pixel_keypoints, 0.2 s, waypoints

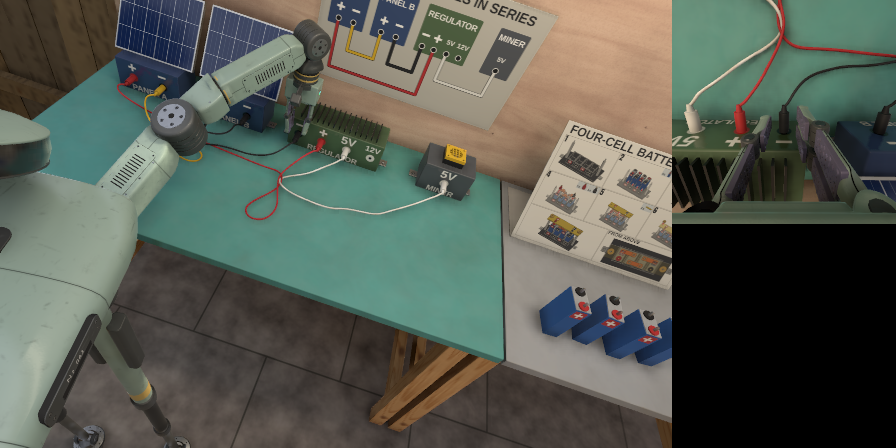R -107 -272 1123, -21 62 75, -95 -32 0, 32. Base. Camera 1761, 21 -62 -76

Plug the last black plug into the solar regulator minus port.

R467295494477359494445343495 B500500500
